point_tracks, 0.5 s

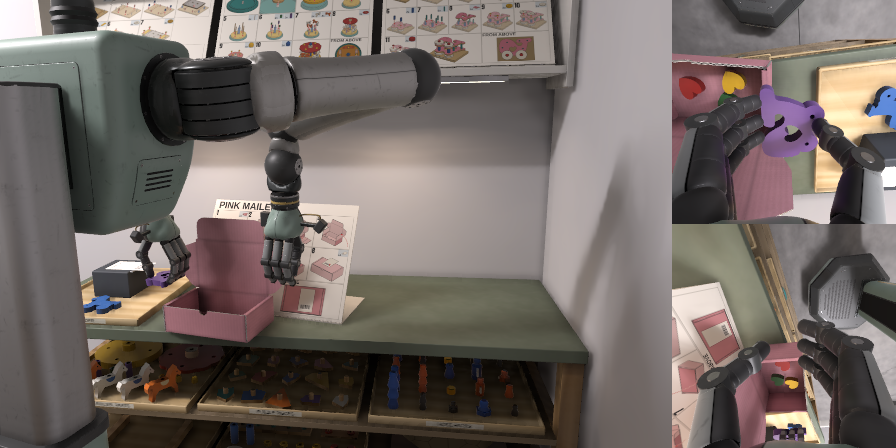R -103 105 1158, 1 96 28, -39 26 -88, 30, tips 0 -25 145, 23 23 147, 0 23 147, -23 23 147. L -414 118 1301, 4 96 26, -94 -5 34, 53, tips 0 41 145, 23 -32 147, 0 -30 146, -23 -29 146. Base. Camera 508, -2 -98 -21
0: (284.7, 218.3, 1.124)
1: (292.3, 268.1, 1.180)
2: (281.4, 276.1, 1.136)
3: (0.000, -0.025, 0.145)
4: (0.023, 0.023, 0.147)
5: (0.000, 0.023, 0.147)
6: (-0.023, 0.023, 0.147)
10: (157.0, 224.1, 1.270)
11: (150.6, 270.8, 1.313)
12: (175.9, 273.4, 1.289)
13: (0.000, 0.041, 0.145)
14: (0.023, -0.032, 0.147)
15: (0.000, -0.030, 0.146)
16: (-0.023, -0.029, 0.146)
base: (0.000, 0.000, 0.000)

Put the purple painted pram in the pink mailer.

0: (284.9, 218.3, 1.123)
1: (292.4, 268.2, 1.179)
2: (281.4, 276.2, 1.135)
3: (0.000, -0.025, 0.146)
4: (0.023, 0.024, 0.147)
10: (208.4, 231.8, 1.241)
11: (196.7, 278.7, 1.278)
12: (218.4, 283.0, 1.262)
13: (0.000, 0.031, 0.144)
14: (0.023, -0.026, 0.146)
15: (0.000, -0.026, 0.146)
16: (-0.023, -0.026, 0.146)
